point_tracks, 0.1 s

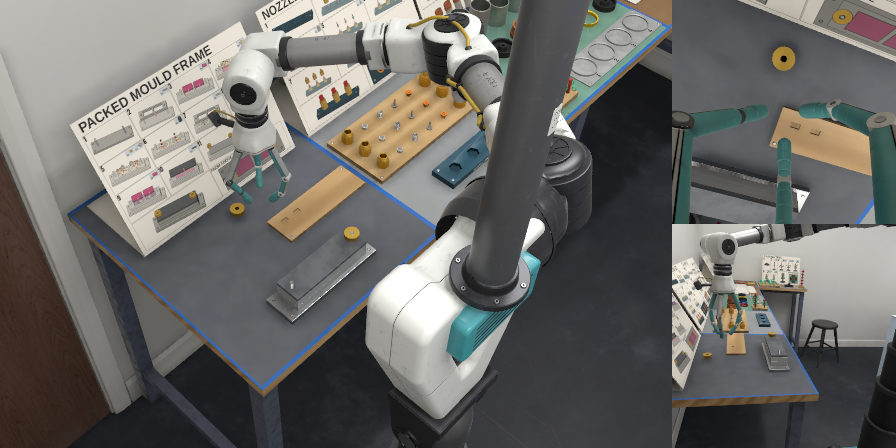R -150 -61 1714, 1 64 77, 82 -45 37, 37, tips 0 -25 199, 22 12 199, -21 13 200. Base. Camera 2182, 1 -63 -78
0: (254.7, 149.4, 1.622)
1: (247.1, 198.4, 1.704)
2: (271.4, 185.9, 1.724)
3: (0.000, -0.025, 0.199)
4: (0.022, 0.012, 0.199)
5: (-0.021, 0.013, 0.200)
base: (0.000, 0.000, 0.000)

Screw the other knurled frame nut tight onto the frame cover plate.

0: (233.1, 151.3, 1.652)
1: (230.2, 201.8, 1.730)
2: (246.5, 183.6, 1.761)
5: (-0.021, 0.012, 0.199)
